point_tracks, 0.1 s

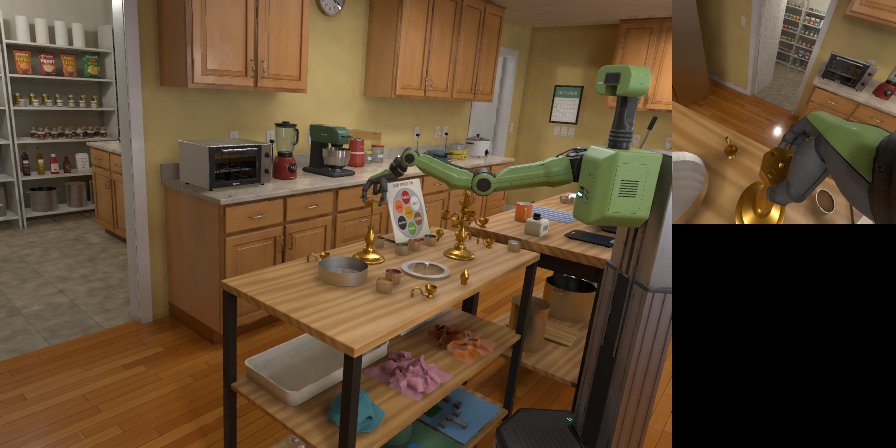R 143 -90 1900, -25 97 1, -78 -21 60, 54, tips 15 10 124, 24 78 125, 6 80 125, -10 43 56. Base. Camera 640, 5 -96 -26
0: (379.4, 170.0, 1.898)
1: (379.5, 201.7, 1.878)
2: (364.0, 198.2, 1.922)
3: (0.015, 0.010, 0.124)
4: (0.024, 0.078, 0.125)
5: (0.006, 0.080, 0.125)
6: (-0.010, 0.043, 0.056)
base: (0.000, 0.000, 0.000)

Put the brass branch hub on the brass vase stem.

0: (378.9, 179.3, 1.907)
1: (377.3, 210.5, 1.891)
2: (365.0, 207.6, 1.927)
3: (0.016, 0.029, 0.122)
4: (0.024, 0.068, 0.124)
5: (0.006, 0.072, 0.123)
